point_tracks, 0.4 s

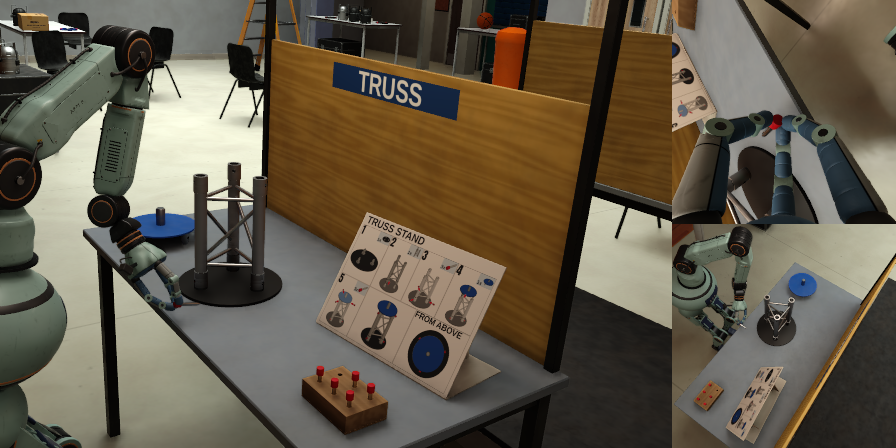R -366 177 1594, 56 83 4, -62 38 68, 6, tips 0 -22 146, 6 2 147, -5 2 147. Base. Camera 1484, 6 -94 -33
0: (141.5, 257.7, 1.589)
1: (174.6, 300.1, 1.585)
2: (169.2, 303.7, 1.603)
3: (0.000, -0.022, 0.146)
4: (0.006, 0.002, 0.147)
5: (-0.005, 0.002, 0.147)
base: (0.000, 0.000, 0.000)

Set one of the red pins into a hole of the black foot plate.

0: (116.9, 247.2, 1.644)
1: (150.2, 287.9, 1.659)
2: (145.4, 288.4, 1.687)
3: (0.000, -0.008, 0.140)
4: (-0.016, -0.009, 0.132)
5: (0.016, -0.009, 0.132)
